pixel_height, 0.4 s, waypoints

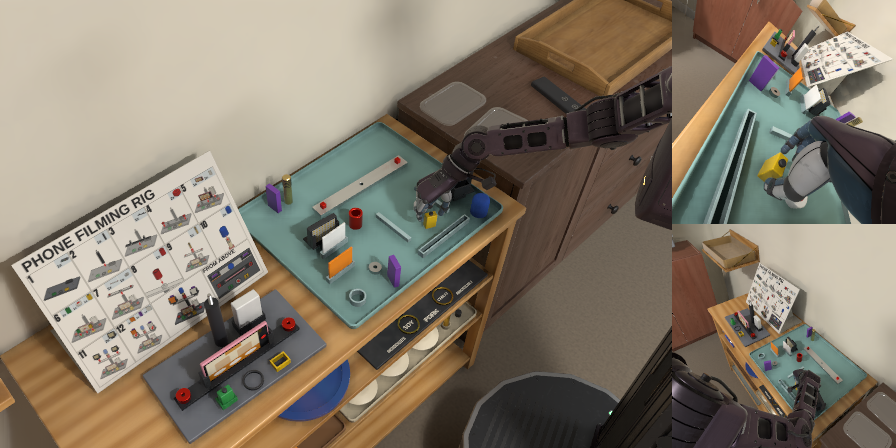R 205 1139 1005, 0 100 0, -94 0 -34, 23, tips 13 15 104, 12 64 105, 5 37 62, -8 34 55, -18 33 50. Base. Camera 1184, -1 76 65, 100 1 0

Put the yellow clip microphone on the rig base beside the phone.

R430215041500500501495t499505500i500495500m500500500r500500500l500501499 B500500500
